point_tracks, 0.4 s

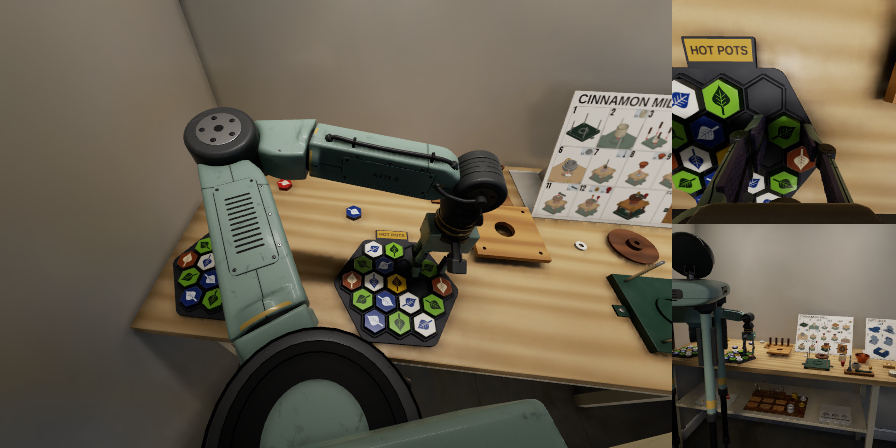R 204 91 572, 0 61 79, 100 6 -5, 46. Base. Head -10 52. Camera 541, 0 -62 -79
0: (446.5, 232.3, 0.478)
1: (412.9, 263.5, 0.574)
2: (443.5, 265.5, 0.571)
base: (0.000, 0.000, 0.000)
head: (-0.174, 0.905)

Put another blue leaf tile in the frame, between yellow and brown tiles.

0: (446.6, 227.0, 0.474)
1: (411.7, 259.2, 0.570)
2: (444.6, 261.4, 0.567)
